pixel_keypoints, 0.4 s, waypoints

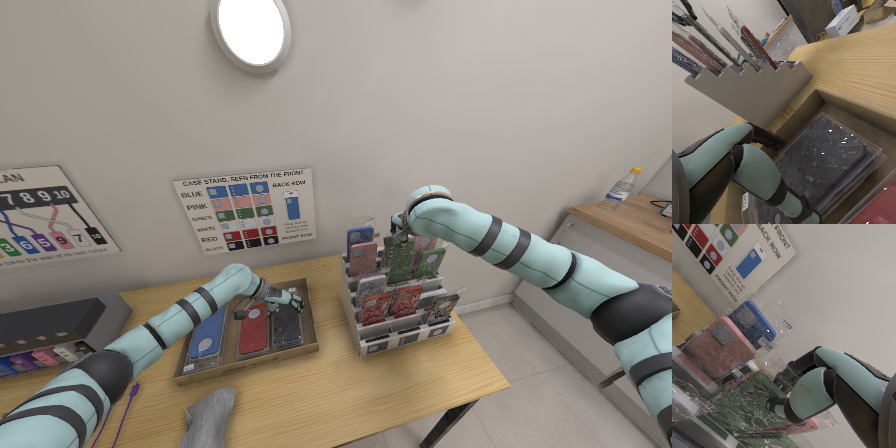R 165 46 579, 15 73 67, -16 -65 74, 6, tips 13 26 104, 20 44 105, 5 45 106. L -157 279 697, 3 82 57, -97 17 -18, 81, tips 13 11 103, 18 -88 105, 3 -90 105. Base. Head 6 32. Camera 675, -1 -82 -57

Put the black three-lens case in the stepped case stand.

R560474516560531519558524508t502513496i498494498m499495496 L442596505434639506464628504t500500500i500499499m500500500 B500500500 E500501
